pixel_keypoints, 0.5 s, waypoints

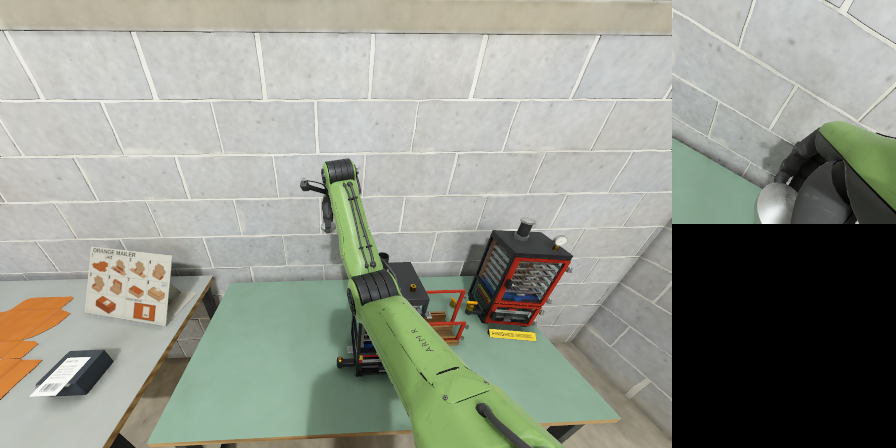R -26 2 718, -8 88 47, -2 -47 88, 42, tips 15 18 124, 23 74 125, 6 75 125, -10 37 59. Base. Head -26 29. Camera 1625, 0 -88 -48

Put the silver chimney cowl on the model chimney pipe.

R493446501490504510490495492t502531492i498485497m501484495r500500500 B400507417 E500501
